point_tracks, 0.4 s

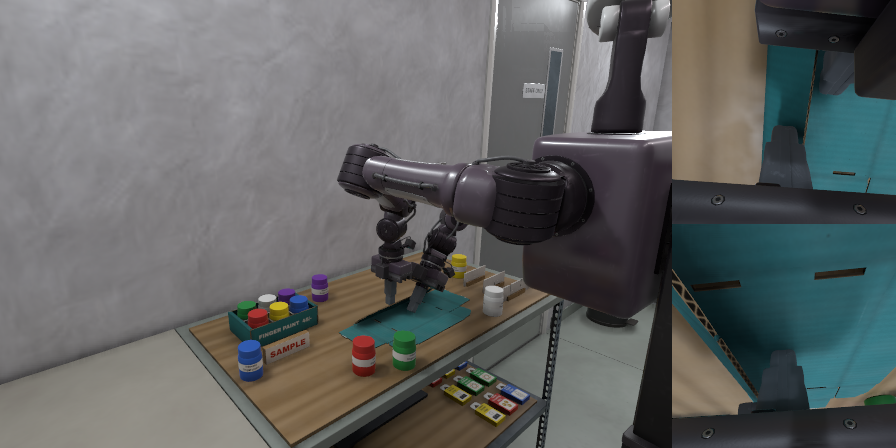R 215 236 1143, -44 89 -14, 62 19 -76, 0. L 152 211 1134, 1 97 26, 63 19 -75, 0. Base. Camera 553, -2 -97 -26
0: (428.7, 268.1, 1.159)
1: (408.7, 305.3, 1.151)
2: (414.1, 307.8, 1.135)
10: (390.1, 258.2, 1.103)
11: (391.8, 299.8, 1.127)
12: (386.6, 297.4, 1.142)
base: (0.000, 0.000, 0.000)

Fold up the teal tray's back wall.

0: (428.4, 272.5, 1.160)
1: (408.8, 310.0, 1.152)
2: (414.2, 312.5, 1.137)
10: (392.6, 252.6, 1.092)
11: (394.5, 294.8, 1.115)
12: (389.2, 292.5, 1.130)
